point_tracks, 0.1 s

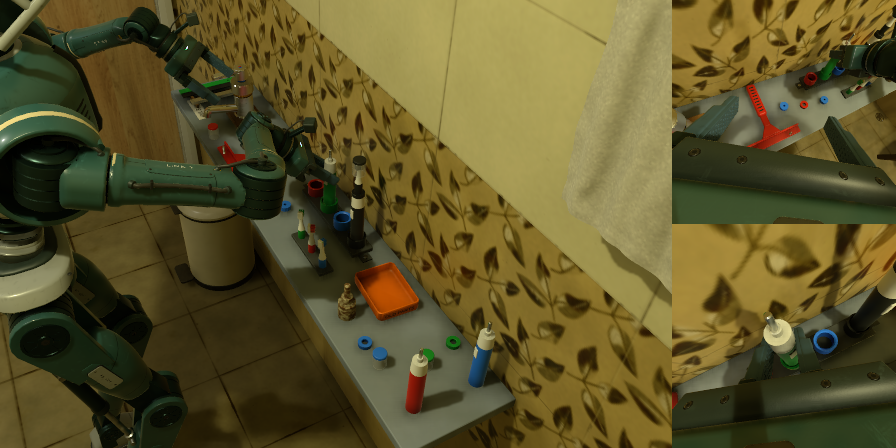R -11 -109 1449, 73 39 56, 20 66 -72, 27. L -262 -316 1506, 76 54 36, -13 67 -73, 110. Camera 1003, 0 -74 -67
0: (287.7, 148.8, 1.382)
1: (328.0, 167.0, 1.466)
2: (332.2, 180.0, 1.433)
10: (175.2, 50.5, 1.463)
11: (212.1, 99.3, 1.459)
12: (227.0, 69.7, 1.554)

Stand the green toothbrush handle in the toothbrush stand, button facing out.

0: (287.7, 146.3, 1.392)
1: (330.6, 171.5, 1.456)
2: (331.1, 177.2, 1.441)
10: (175.3, 50.6, 1.463)
11: (212.3, 99.3, 1.459)
12: (227.1, 69.8, 1.553)
